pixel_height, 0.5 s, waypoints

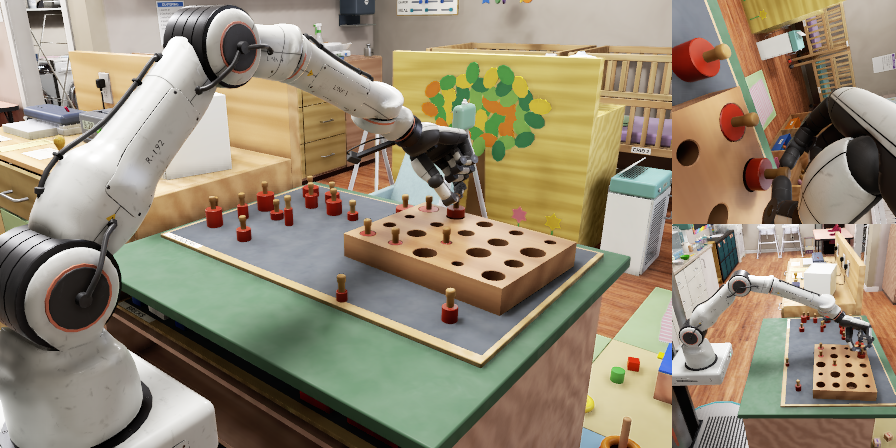R 254 399 1184, 54 82 -21, 45 -7 89, 2, tips 25 49 155, 26 81 157, 9 64 89, -14 60 79, -31 59 72. Base. Camera 494, -1 35 94, 100 3 0

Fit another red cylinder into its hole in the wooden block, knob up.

R460207079501499500499t501507497i501494497m500500500r500500500l501500500 B500500500
